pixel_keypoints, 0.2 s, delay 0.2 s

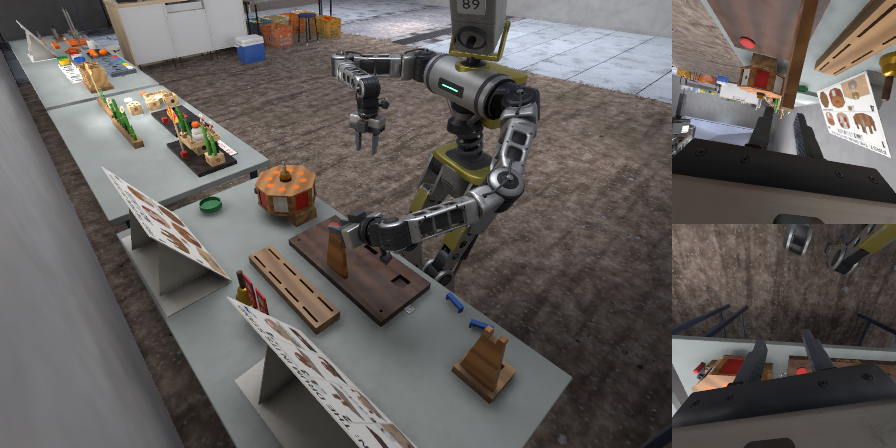R 106 -261 1254, 2 77 63, 84 33 -43, 50. L 7 5 945, -57 -8 82, -77 41 -49, 30. Base. Camera 800, -1 -78 -63

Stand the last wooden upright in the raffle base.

R531337500 L550487414511505426529492433 B500500500
